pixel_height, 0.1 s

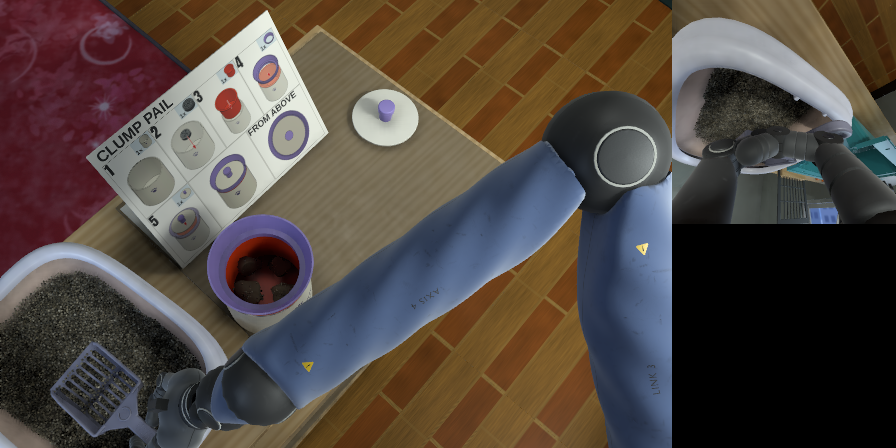R -278 992 106, -57 82 -1, -4 -5 -100, 0, tips 0 -2 164, 15 -26 116, -15 32 178. Base. Camera 1173, 0 92 40, 100 0 0

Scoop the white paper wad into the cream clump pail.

R151420181t500505498i500500500m500484495 B500500500
